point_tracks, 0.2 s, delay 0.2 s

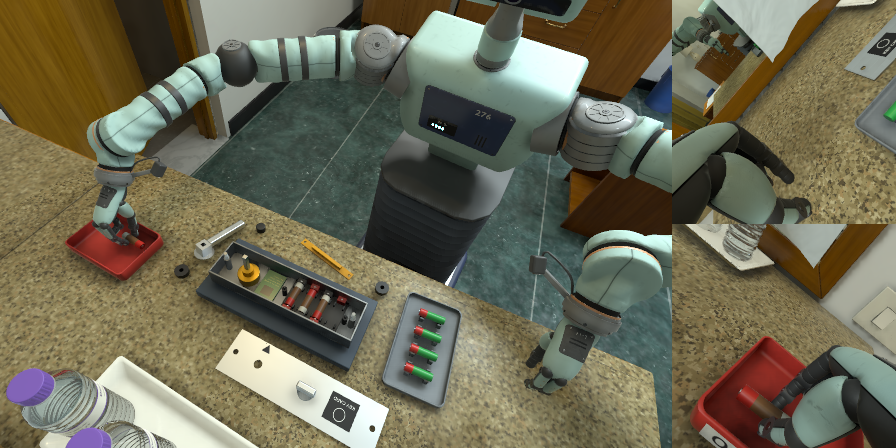R -422 27 722, 7 67 74, -46 68 -57, 4, tips 13 27 105, 13 50 105, 5 37 55. L 295 224 535, -8 62 78, 42 -69 59, 9, tips 13 -24 105, 13 -55 105, 5 -37 63. Base. Camera 646, 8 -61 -79
0: (93.8, 193.2, 0.633)
1: (132.2, 232.1, 0.729)
2: (123.0, 240.3, 0.715)
3: (0.013, 0.027, 0.105)
4: (0.013, 0.050, 0.105)
5: (0.005, 0.037, 0.055)
10: (579.4, 343.6, 0.441)
11: (531.1, 362.6, 0.544)
12: (529.2, 380.6, 0.527)
13: (0.013, -0.024, 0.105)
14: (0.013, -0.055, 0.105)
15: (0.005, -0.037, 0.063)
base: (0.000, 0.000, 0.000)

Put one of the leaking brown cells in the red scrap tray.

0: (97.9, 198.9, 0.645)
1: (134.9, 236.5, 0.741)
2: (125.9, 244.6, 0.728)
3: (0.013, 0.026, 0.105)
4: (0.013, 0.051, 0.105)
10: (579.9, 343.6, 0.441)
11: (531.5, 362.4, 0.544)
12: (529.5, 380.7, 0.527)
13: (0.013, -0.023, 0.105)
14: (0.013, -0.054, 0.105)
